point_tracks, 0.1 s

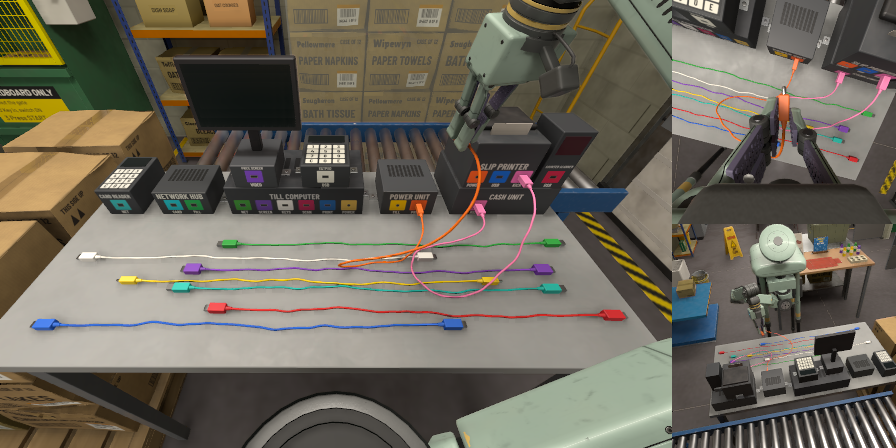R 197 -139 429, -7 51 86, 96 -18 19, 12. Base. Head 0 45. Camera 496, 0 -71 -71
0: (515.6, 47.8, 0.327)
1: (457.0, 131.8, 0.426)
2: (475.8, 129.2, 0.433)
base: (0.000, 0.000, 0.000)
head: (0.000, 0.785)

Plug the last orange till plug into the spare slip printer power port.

0: (542.2, 74.4, 0.351)
1: (486.5, 146.9, 0.454)
2: (498.5, 145.9, 0.456)
